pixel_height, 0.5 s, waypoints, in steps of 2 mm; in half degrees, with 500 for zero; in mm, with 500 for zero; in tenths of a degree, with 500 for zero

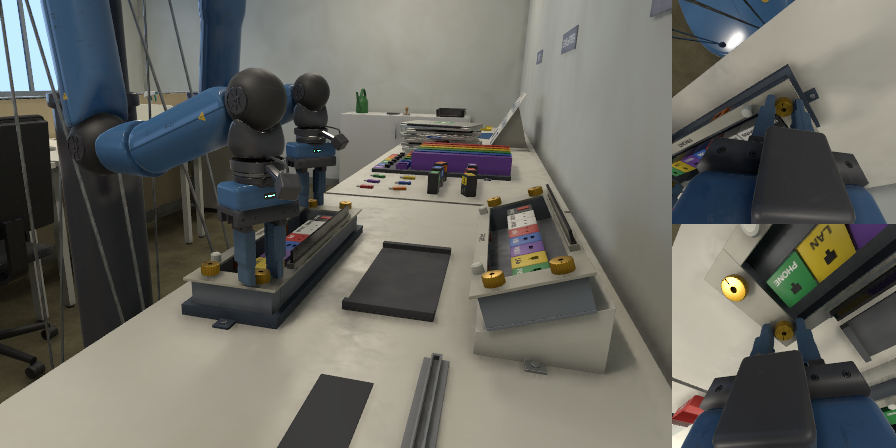R -97 248 645, 0 100 0, 75 0 66, 34. L -49 248 1069, 0 100 0, 84 0 53, 26. Base. Camera 1118, 0 27 96, 100 -2 0

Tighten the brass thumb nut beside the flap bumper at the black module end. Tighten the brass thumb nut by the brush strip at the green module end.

R260270435500502500486 L310199435500502500494 B500500500
